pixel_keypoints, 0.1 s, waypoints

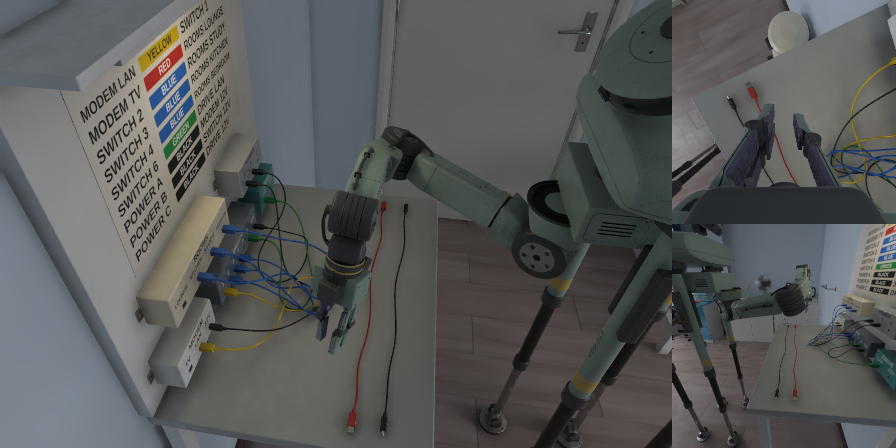R -10 199 872, -15 86 48, -83 -38 42, 24. Base. Camera 894, 0 -75 -67

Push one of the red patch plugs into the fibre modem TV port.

R516628486521715487498703480 B501500500
